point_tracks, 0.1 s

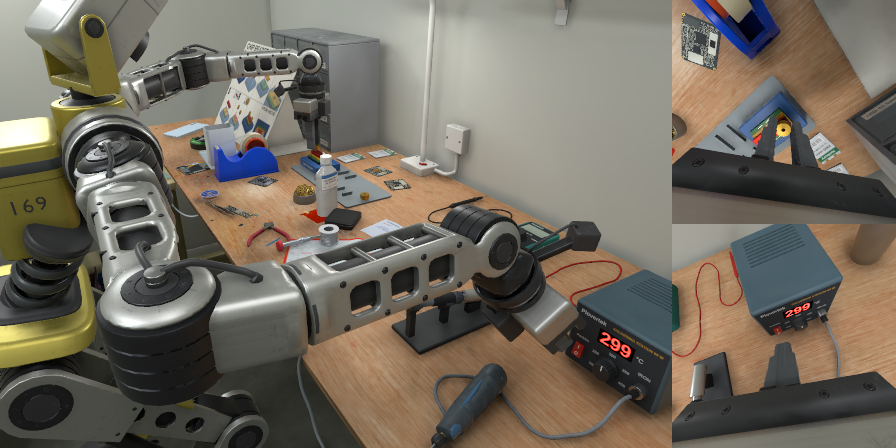R 265 136 581, 62 58 54, 33 43 -84, 0. L -58 -212 1278, 2 89 45, 42 -42 80, 19. Base. Camera 460, -2 -89 -46
0: (515.2, 286.6, 0.516)
1: (551.4, 332.4, 0.589)
2: (563.5, 342.9, 0.572)
10: (310.8, 95.6, 1.223)
11: (316.1, 139.8, 1.293)
12: (309.2, 144.0, 1.262)
base: (0.000, 0.000, 0.000)

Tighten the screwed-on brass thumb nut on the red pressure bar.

10: (311.1, 95.4, 1.225)
11: (317.2, 140.2, 1.290)
12: (308.4, 143.1, 1.269)
